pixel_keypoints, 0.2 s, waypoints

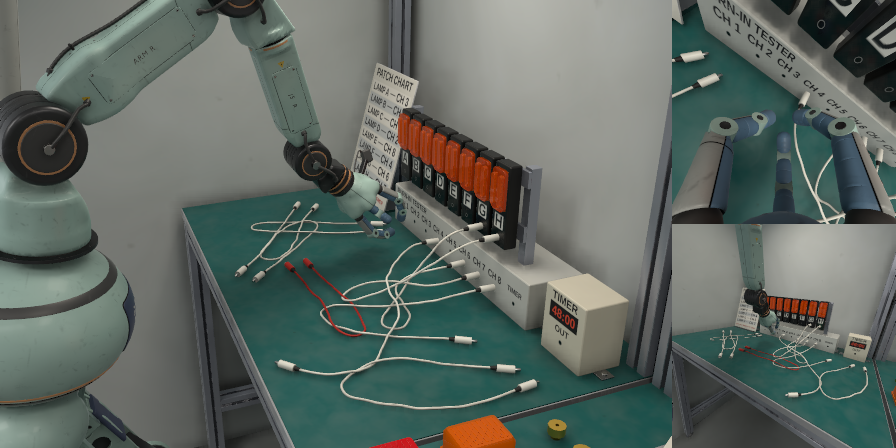R 113 -5 1508, 66 48 58, 47 33 -82, 23, tips 0 -20 146, 17 10 146, -17 10 146. Base. Camera 681, -2 -92 -40

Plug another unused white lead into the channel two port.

R517443499542491502561490502t500501500i500500500m500500500 B500500500
